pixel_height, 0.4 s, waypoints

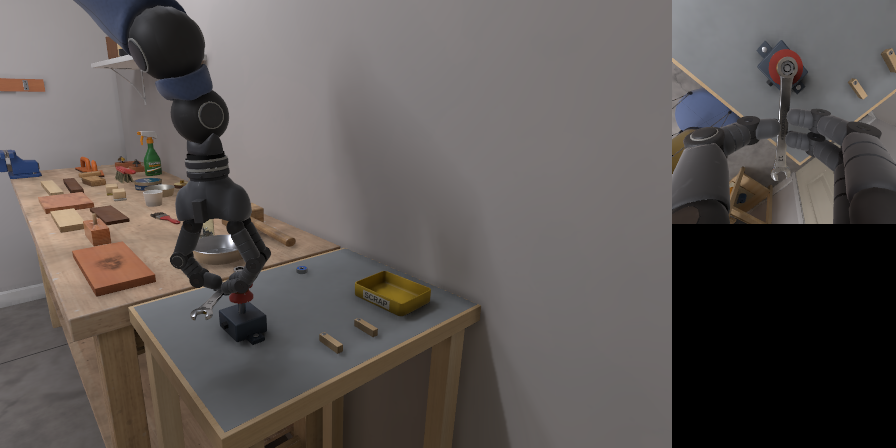R -172 292 607, 6 100 1, 99 -6 -14, 6, tips 0 -16 159, 15 13 161, -15 13 160. Base. Camera 405, 0 29 96, 100 -1 0

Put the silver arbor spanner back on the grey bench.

R224285116500500500494t500505498i500496498m500496498 B500500500
